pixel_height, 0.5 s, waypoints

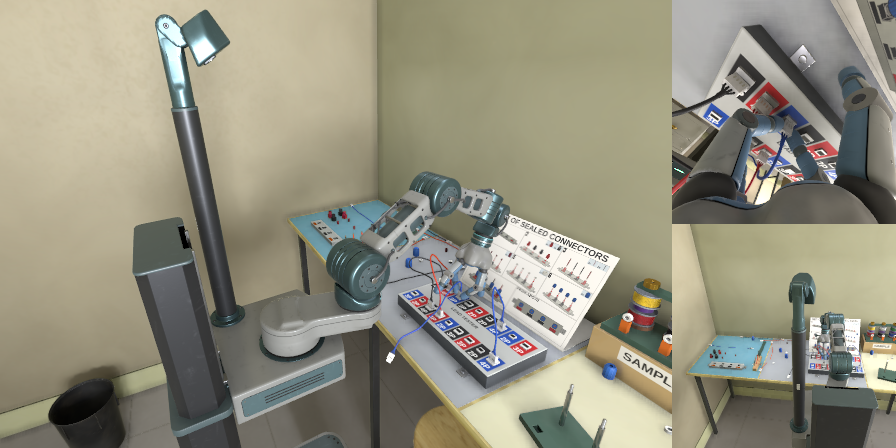R 352 665 951, -34 93 -16, 43 0 -90, 10, tips 0 -13 156, 98 0 155, 0 16 158, -98 0 155. Base. Camera 731, -2 40 92, 100 5 0

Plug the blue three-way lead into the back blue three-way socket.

R460290070507500485507t500497500i500500500m500503500r500500500 B500500500
